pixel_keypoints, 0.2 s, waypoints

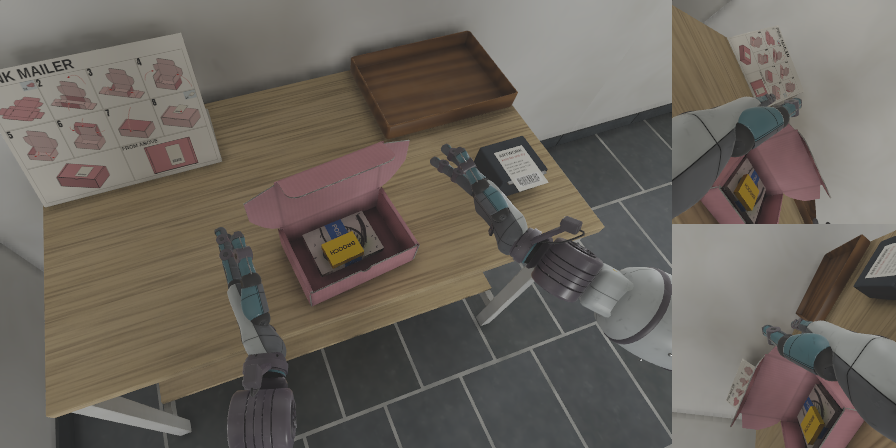R 177 -51 777, -99 -13 2, 11 -71 70, 58, tips 91 101 112, 46 176 120, 7 183 133. L -76 50 703, 55 -75 37, 81 36 -47, 59, tips 89 -108 107, 47 -181 115, 8 -194 121. Base. Camera 1658, 1 -50 -87

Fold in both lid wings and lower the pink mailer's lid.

R660470500596481497594435502t498507494i501505494m500511488 L408633500t500500501i500500500m499500500 B500500500
